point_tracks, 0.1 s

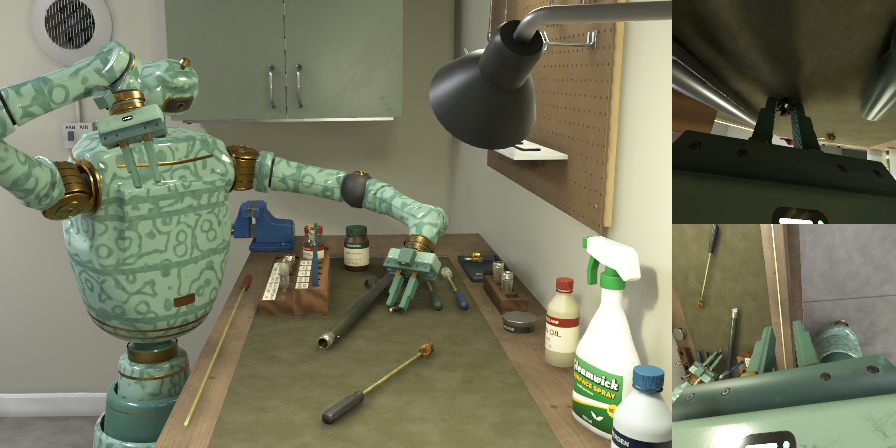R -336 -80 1277, 28 96 -6, -96 28 -8, 24. L 131 169 1535, -37 83 -42, 83 9 -55, 19. Base. Camera 1397, -1 -98 -20
0: (127.5, 113.3, 1.284)
1: (157.4, 174.3, 1.278)
2: (133.3, 181.0, 1.275)
10: (414.9, 254.7, 1.585)
11: (404.7, 303.9, 1.524)
12: (388.7, 301.1, 1.546)
base: (0.000, 0.000, 0.000)

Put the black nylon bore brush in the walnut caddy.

0: (127.5, 113.3, 1.284)
1: (157.5, 174.3, 1.278)
2: (133.3, 181.0, 1.275)
10: (414.8, 253.6, 1.584)
11: (400.7, 302.1, 1.529)
12: (392.5, 300.7, 1.540)
